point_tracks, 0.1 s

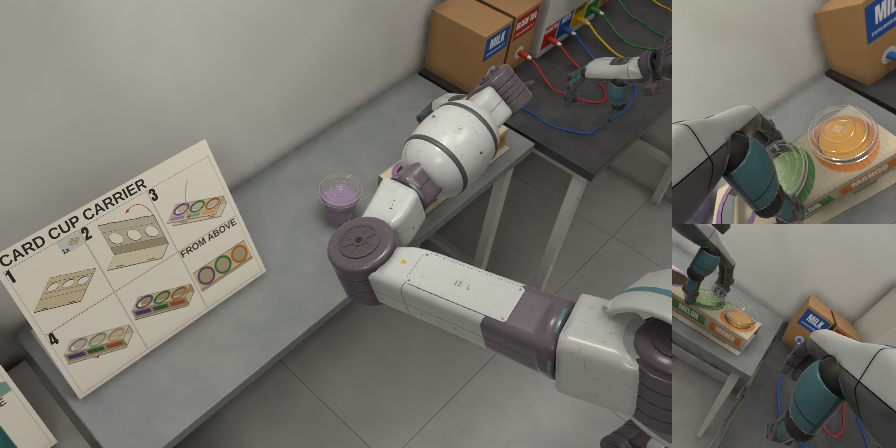R 571 -257 1554, -7 60 80, -70 -60 39, 75, tips 21 10 153, 30 106 155, 6 105 155. L 253 -181 1543, -1 65 76, 68 56 -47, 82, tips 22 -4 154, 30 -109 155, 6 -104 154. Base. Camera 1982, 0 -65 -76
0: (607.8, 67.7, 1.459)
1: (605.4, 120.4, 1.536)
2: (570.1, 98.0, 1.573)
3: (0.021, 0.010, 0.153)
4: (0.030, 0.106, 0.155)
5: (0.006, 0.105, 0.155)
10: (455.3, 100.2, 1.452)
11: (465.5, 153.9, 1.519)
12: (430.8, 130.9, 1.567)
13: (0.022, -0.004, 0.154)
14: (0.030, -0.109, 0.155)
15: (0.006, -0.104, 0.154)
base: (0.000, 0.000, 0.000)

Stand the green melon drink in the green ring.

0: (607.9, 67.6, 1.459)
1: (605.4, 120.3, 1.536)
2: (570.1, 97.9, 1.573)
3: (0.021, 0.010, 0.154)
10: (455.3, 100.2, 1.452)
11: (462.9, 152.2, 1.522)
12: (433.2, 132.5, 1.564)
13: (0.022, -0.006, 0.154)
14: (0.030, -0.107, 0.155)
15: (0.006, -0.102, 0.154)
